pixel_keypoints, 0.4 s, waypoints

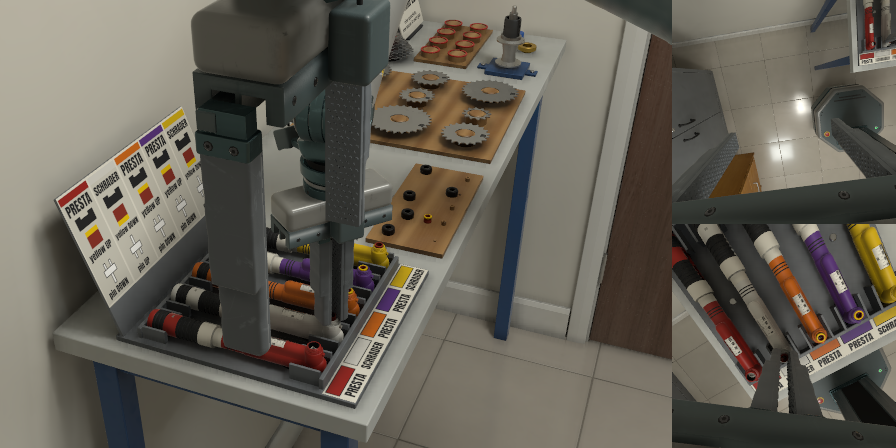R -6 102 1032, -1 85 53, 88 -25 41, 10. L -21 21 514, -1 85 53, 38 -49 79, 128. Base. Camera 1542, 1 -85 -53

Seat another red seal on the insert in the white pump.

R495509506493644503496628507 L458268501 B500500500
